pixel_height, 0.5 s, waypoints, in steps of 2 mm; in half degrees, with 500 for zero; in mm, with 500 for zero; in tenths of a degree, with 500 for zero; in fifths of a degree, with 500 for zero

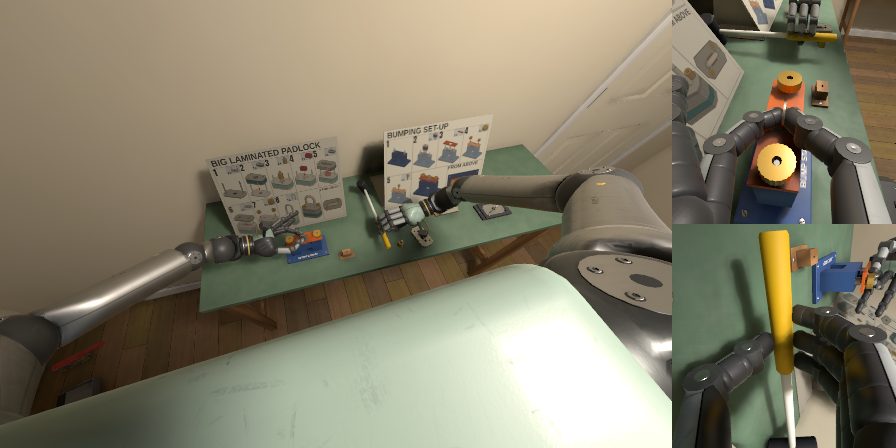R 168 696 407, -85 48 -21, -48 -88 -9, 12, tips 0 -16 144, 23 14 146, 0 14 146, -23 14 146. L -117 647 343, 89 31 33, 34 3 -94, 0, tips 0 7 144, 23 -82 144, 0 -6 146, -23 -87 142. Base. Head -16 58. Camera 1599, 0 85 52, 100 0 0

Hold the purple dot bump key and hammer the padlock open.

R387221467477504539488t500521490i500488496m500488496r500489496 L299237476500500500500t500480488i500500500m500532479r500498499 B500500500 E501500
